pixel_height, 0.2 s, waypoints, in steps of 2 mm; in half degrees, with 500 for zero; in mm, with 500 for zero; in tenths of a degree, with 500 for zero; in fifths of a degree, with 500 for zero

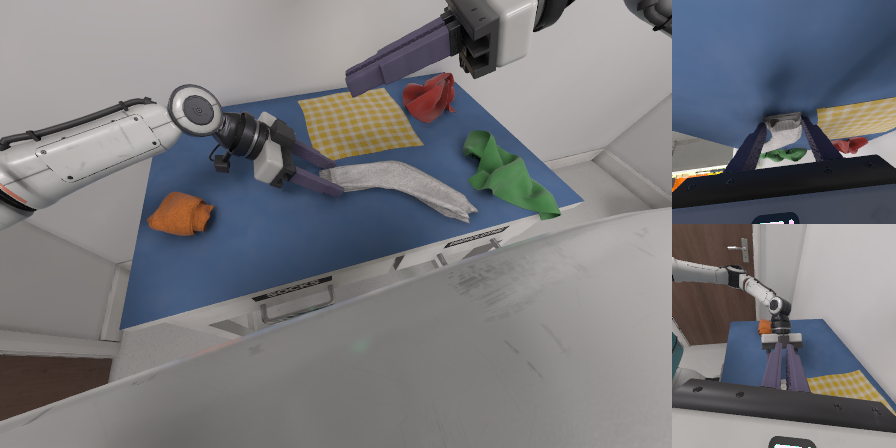R 28 155 317, -89 45 2, 3 0 100, 8. L -8 360 341, 73 67 16, -22 0 98, 66. Base. Head -19 58. Camera 1137, 0 85 53, 100 0 0

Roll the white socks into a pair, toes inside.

R356079492500500500501 L331176389500500500497 B500500500
